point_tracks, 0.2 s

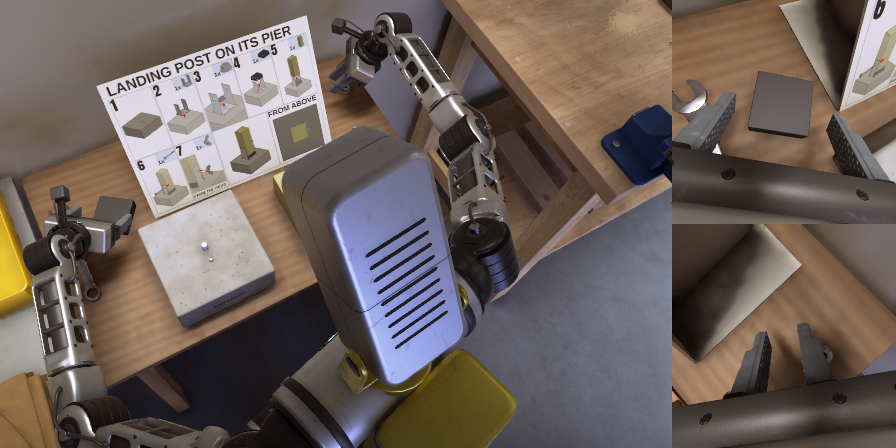R -2 -323 1361, -56 34 76, 4 -90 43, 27. L -459 -15 1175, 4 -32 95, 99 15 1, 89. Base. Camera 1914, 7 -43 -90
0: (365.7, 51.8, 1.271)
1: (333.6, 89.4, 1.351)
2: (334.5, 72.9, 1.372)
10: (73.1, 236.5, 1.062)
11: (128.4, 219.7, 1.176)
12: (73.4, 211.2, 1.175)
base: (0.000, 0.000, 0.000)

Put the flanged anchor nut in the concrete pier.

0: (369.5, 53.5, 1.270)
1: (335.3, 88.4, 1.353)
2: (340.2, 69.8, 1.377)
10: (73.1, 236.4, 1.062)
11: (128.4, 219.6, 1.176)
12: (73.3, 211.2, 1.175)
